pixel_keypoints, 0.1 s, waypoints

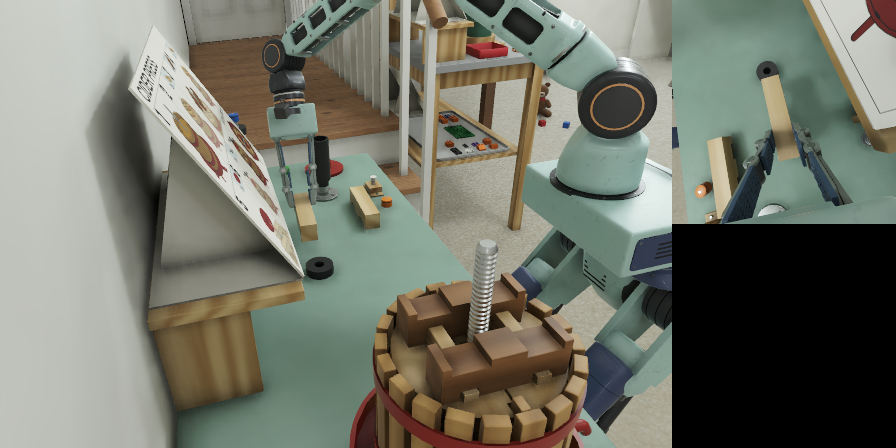R -72 -58 1057, 12 99 12, -98 13 -13, 31. Base. Camera 1317, -5 -86 -50

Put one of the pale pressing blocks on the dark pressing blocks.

R462341454475431452464433456 B500500500
